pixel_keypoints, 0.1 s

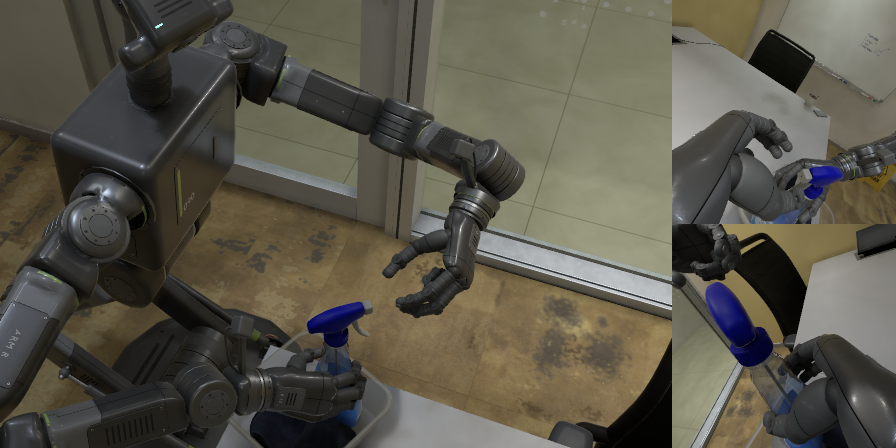R -2 207 1202, 39 -21 90, 89 34 -31, 48, tips 15 18 124, 21 77 126, 4 84 125, -12 84 122, -27 72 109. L 88 87 1112, -85 50 14, -31 -71 63, 42, tips 15 -18 124, 24 -75 125, 6 -75 125, -10 -40 66, -22 -38 59. Camera 1939, 0 -66 -75

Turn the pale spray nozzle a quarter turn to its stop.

R463751500482694498514714502t500504500i500498500m500498500r500499500l500505500 L634531501t500500500i500500500m501500500r500500500l500500500
